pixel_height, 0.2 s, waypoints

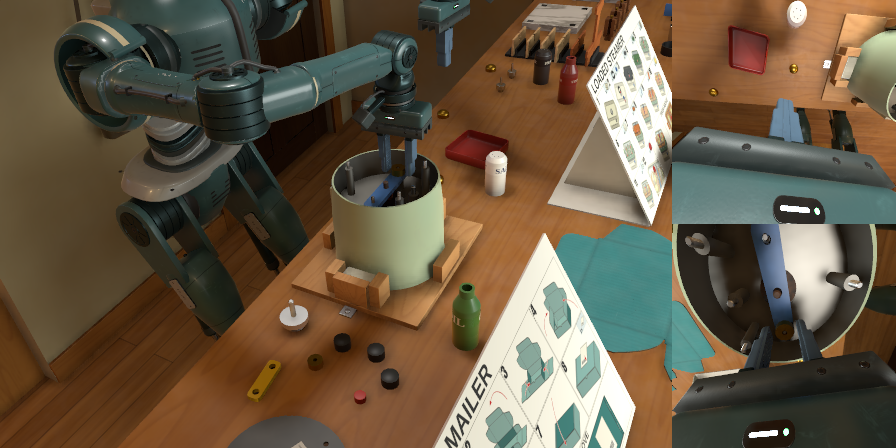R 52 597 956, 0 100 0, -89 0 46, 34. L 162 504 1183, 0 100 1, -63 0 -77, 0. Base. Camera 761, -6 60 80, 100 10 0

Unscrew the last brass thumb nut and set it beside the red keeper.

R398165164500500500466 L443058257500500500501 B499500500
